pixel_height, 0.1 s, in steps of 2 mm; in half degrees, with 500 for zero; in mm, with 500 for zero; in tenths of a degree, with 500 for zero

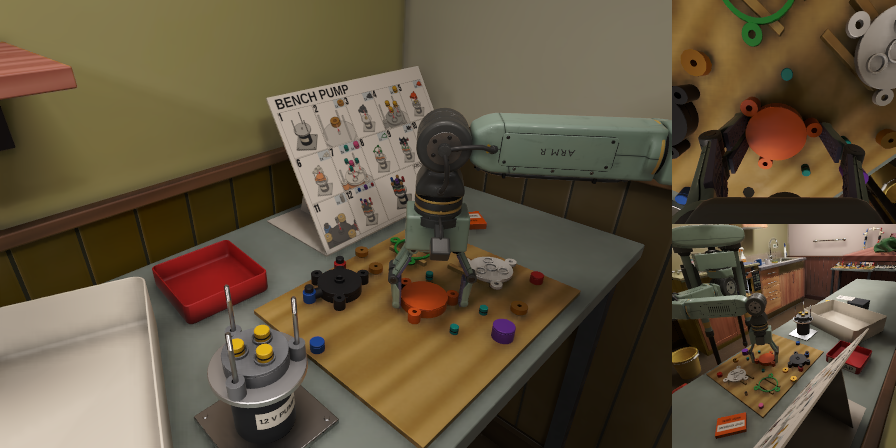R 133 434 570, 0 100 0, 99 0 -13, 87. Base. Camera 1237, -1 47 88, 100 2 0

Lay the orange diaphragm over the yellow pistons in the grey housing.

R429291404
